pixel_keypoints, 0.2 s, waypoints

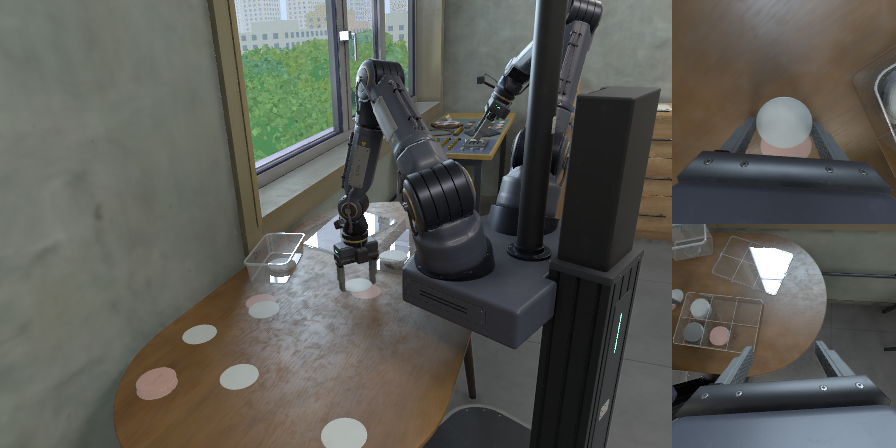R 463 -296 1576, -44 78 45, 26 -37 89, 88. L 59 159 1317, 6 93 37, 92 -20 34, 80. Base. Camera 1398, -6 -93 -37

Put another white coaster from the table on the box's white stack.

R661315500 L518524500535578498505590501 B500500500
